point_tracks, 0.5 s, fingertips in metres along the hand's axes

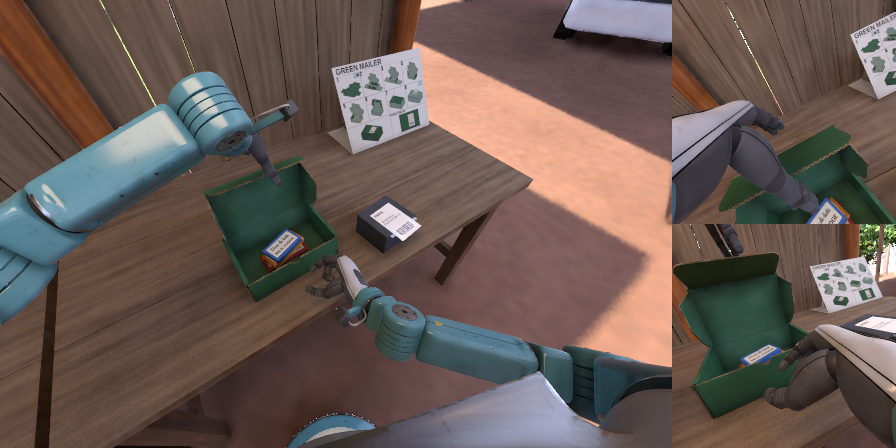R -49 118 567, -80 22 56, 14 -83 54, 19, tips 15 23 125, 15 70 126, 6 44 74. L -147 -123 521, 22 42 88, 57 68 -46, 96, tips 15 12 123, 21 -104 125, 4 -106 125. Base. Head -15 49. Camera 1374, 0 -65 -76
0: (359.1, 270.2, 0.501)
1: (310.7, 285.5, 0.557)
2: (314.0, 268.8, 0.578)
3 thumb: (0.015, 0.023, 0.125)
4 index: (0.015, 0.070, 0.126)
5 middle: (0.006, 0.044, 0.074)
10: (226.7, 114.9, 0.415)
11: (275.3, 179.1, 0.494)
12: (249.7, 146.3, 0.548)
13 thumb: (0.015, 0.012, 0.123)
14 index: (0.021, -0.104, 0.125)
15 middle: (0.004, -0.106, 0.125)
base: (0.000, 0.000, 0.000)
head: (-0.265, 0.860)

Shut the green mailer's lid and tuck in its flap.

0: (369.6, 268.1, 0.565)
1: (321.4, 278.2, 0.611)
2: (325.2, 265.1, 0.635)
3 thumb: (0.015, 0.024, 0.124)
4 index: (0.015, 0.069, 0.126)
5 middle: (0.006, 0.044, 0.075)
10: (227.6, 123.6, 0.429)
11: (275.3, 184.0, 0.509)
12: (250.6, 150.9, 0.562)
13 thumb: (0.015, 0.011, 0.123)
14 index: (0.021, -0.105, 0.124)
head: (-0.262, 0.859)
